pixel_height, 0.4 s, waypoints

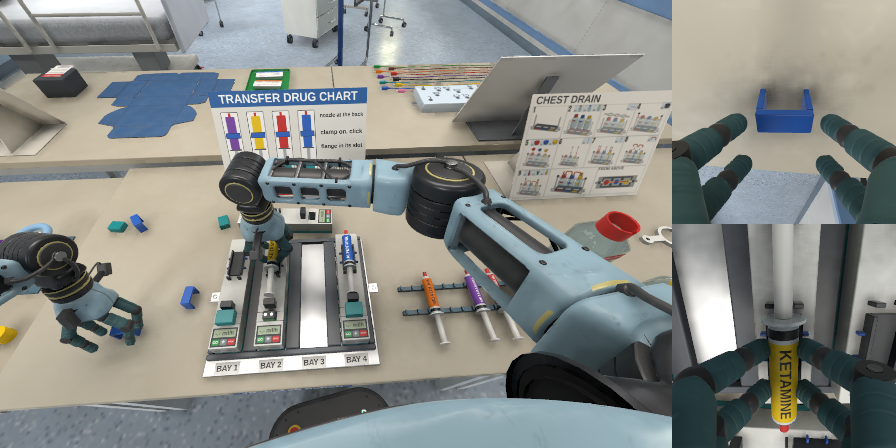R -145 515 317, 1 100 -1, -100 1 -6, 15, tips 18 -16 130, 19 15 130, -19 15 130, -19 -16 131. L -452 565 147, 6 95 -31, 98 0 19, 54, tips 19 35 131, 19 -35 131, -19 -34 131, -19 34 131. Base. Camera 610, 0 79 61, 100 0 0

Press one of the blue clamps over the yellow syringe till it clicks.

R273254081500500500485t500516493i499472484m499472484r499529485 L116335040500500500499t500500500i500501500m500500500r500500500 B500500500
